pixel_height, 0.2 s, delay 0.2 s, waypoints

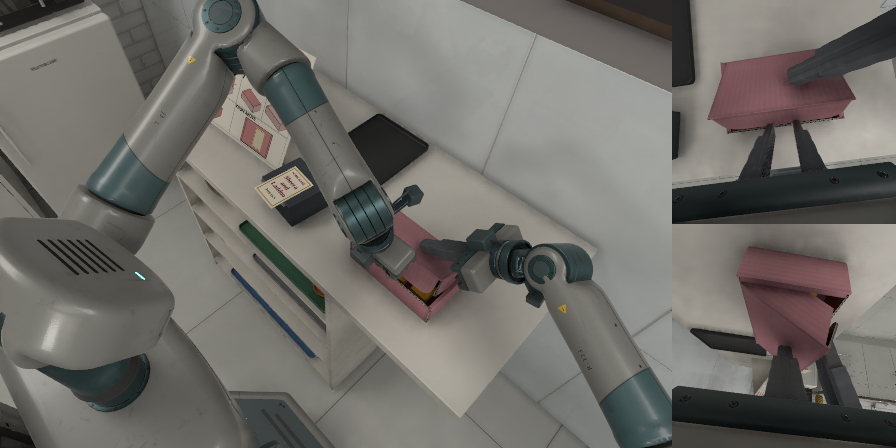R 175 693 457, -53 63 56, -73 1 -69, 0. L 98 719 429, 24 95 23, 69 0 -72, 30. Camera 819, 0 80 59, 100 0 0

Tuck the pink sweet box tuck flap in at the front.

R424250115499499500500 L388266091502501499500
